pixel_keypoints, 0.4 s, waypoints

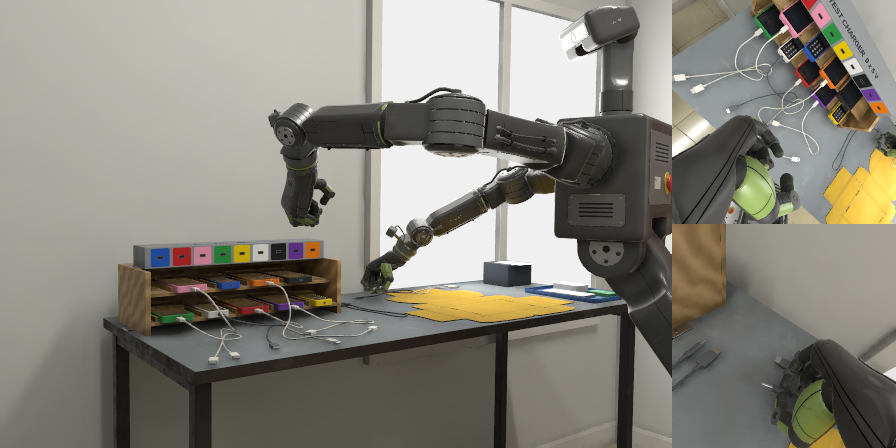R 107 202 1845, -21 96 -18, -74 -4 68, 0, tips 18 35 106, 20 53 108, 7 43 66, -10 40 58, -21 40 53. L -28 -25 1307, 60 40 70, 64 -76 -12, 12, tips 17 -28 106, 17 -66 107, 6 -43 74, -10 -40 66, -22 -39 60. Base. Camera 303, 1 -100 -5

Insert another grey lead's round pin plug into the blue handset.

R545539499539600499533599499t501504498i500497498m500501497r500501499l500501498 L447442500489473500481487499t500500500i500500500m500500500r500500500l501500499 B500500500
